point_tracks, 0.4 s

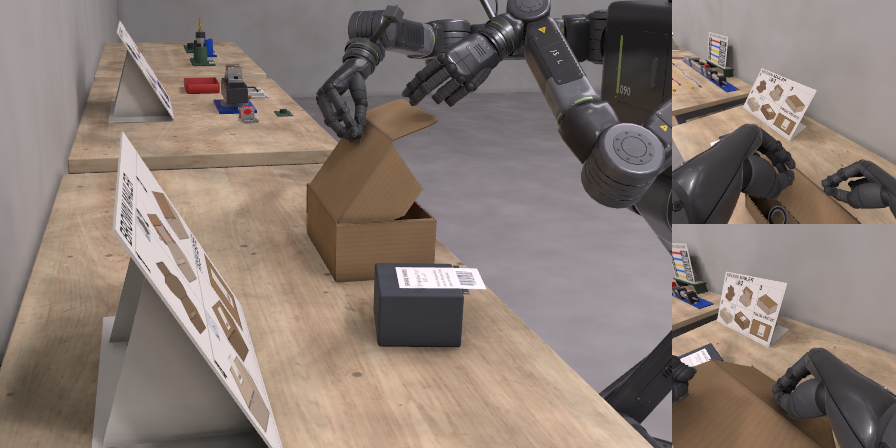R 30 -154 1421, 26 94 -21, -88 14 -46, 0, tips 15 42 124, 24 50 126, 7 51 125, -10 41 60, -21 41 55. L 124 -205 1347, -70 57 42, 34 -24 91, 0, tips 15 -38 124, 24 -52 126, 6 -51 125, -10 -40 66, -22 -39 60. Base. Camera 495, 1 -95 -31
0: (334.7, 65.6, 1.446)
1: (358.4, 130.0, 1.425)
2: (348.0, 131.0, 1.416)
3: (0.015, 0.042, 0.124)
4: (0.024, 0.050, 0.126)
5: (0.007, 0.051, 0.125)
6: (-0.010, 0.041, 0.060)
7: (-0.021, 0.041, 0.055)
10: (471.8, 43.1, 1.296)
11: (414.9, 92.6, 1.356)
12: (411.7, 94.0, 1.337)
13: (0.015, -0.038, 0.124)
14: (0.024, -0.052, 0.126)
15: (0.006, -0.051, 0.125)
16: (-0.010, -0.040, 0.066)
17: (-0.022, -0.039, 0.060)
base: (0.000, 0.000, 0.000)

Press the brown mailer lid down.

0: (336.6, 66.9, 1.448)
1: (360.2, 131.2, 1.427)
2: (349.8, 132.3, 1.417)
3: (0.015, 0.045, 0.123)
4: (0.023, 0.049, 0.124)
5: (0.006, 0.049, 0.124)
6: (-0.010, 0.041, 0.059)
7: (-0.020, 0.040, 0.055)
10: (468.6, 63.5, 1.331)
11: (417.5, 113.3, 1.397)
12: (413.9, 115.3, 1.379)
13: (0.015, -0.045, 0.123)
14: (0.023, -0.048, 0.125)
15: (0.006, -0.048, 0.124)
16: (-0.010, -0.040, 0.065)
17: (-0.021, -0.039, 0.060)
